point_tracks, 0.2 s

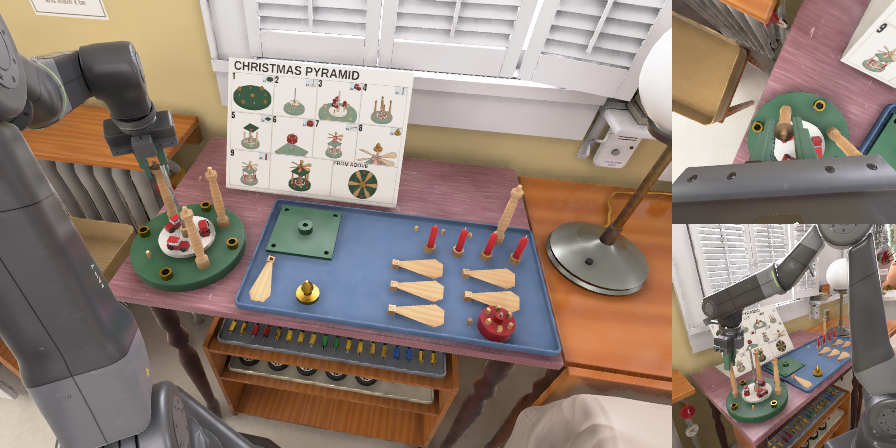R -353 -108 791, -10 56 82, 94 -23 27, 20. Base. Camera 643, 1 -71 -70
0: (136.8, 121.7, 0.692)
1: (144.8, 170.3, 0.786)
2: (166.4, 166.3, 0.797)
base: (0.000, 0.000, 0.000)

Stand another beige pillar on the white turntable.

0: (137.0, 121.9, 0.693)
1: (141.1, 171.2, 0.784)
2: (170.3, 165.8, 0.799)
